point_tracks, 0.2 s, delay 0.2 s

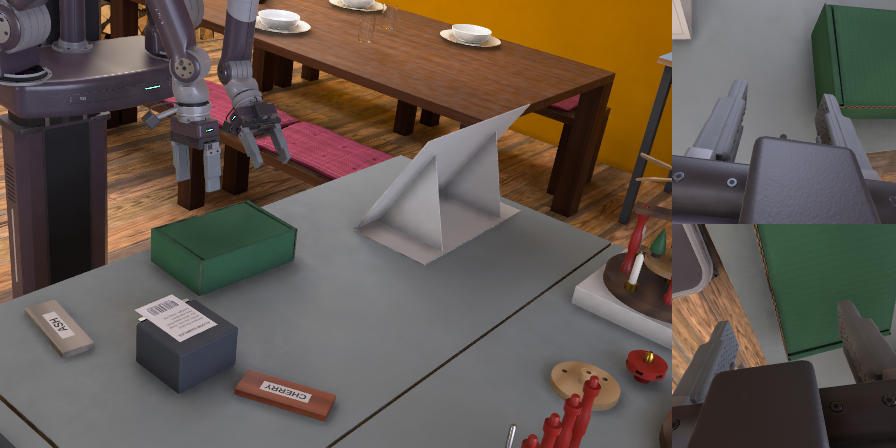R -271 -87 1637, 0 93 36, 71 25 -66, 86. L -139 -141 1797, 38 89 -27, -80 17 -57, 59. Base. Camera 845, 12 -88 -45
0: (192.7, 118.2, 1.594)
1: (180.6, 172.6, 1.672)
2: (213.2, 184.3, 1.602)
10: (250.3, 109.6, 1.829)
11: (254.2, 159.5, 1.775)
12: (285.5, 154.8, 1.820)
base: (0.000, 0.000, 0.000)

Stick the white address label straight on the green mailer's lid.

0: (188.0, 114.7, 1.585)
1: (176.3, 170.2, 1.661)
2: (209.0, 180.9, 1.591)
10: (255.0, 103.8, 1.835)
11: (258.1, 154.4, 1.784)
12: (289.2, 149.8, 1.829)
